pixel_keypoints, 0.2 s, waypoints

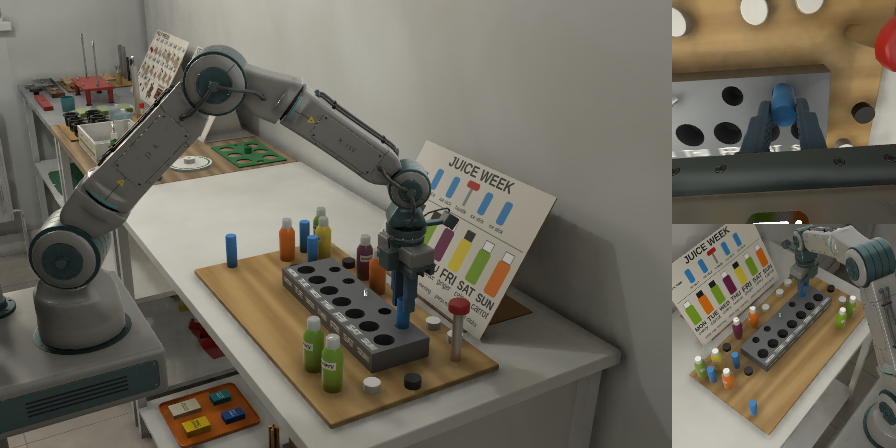R 120 139 1319, 0 92 38, 49 33 -80, 23. Base. Camera 1576, 1 -92 -38

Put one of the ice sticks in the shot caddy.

R568534504562621497569628511 B500500500
